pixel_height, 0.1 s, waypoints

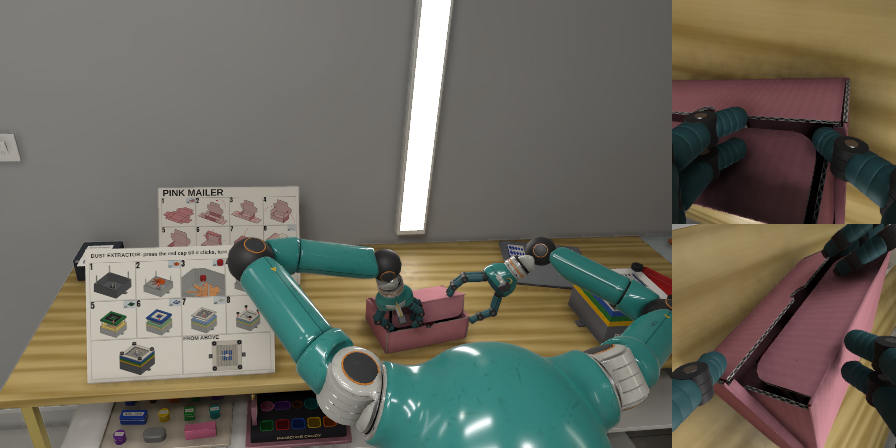R 352 828 1112, -74 67 -6, -66 -70 29, 77, tips 0 -47 146, 12 47 146, -12 47 147. L 187 851 1059, 26 92 29, -95 30 -8, 43, tips 0 28 144, 12 -32 147, -12 -33 147. Base. Camera 944, 1 48 88, 100 -3 0

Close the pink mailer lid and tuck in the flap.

R462304116500500500499t500500500m500500500 L399323089499499501511t500513502i500500500m500504499 B500500500
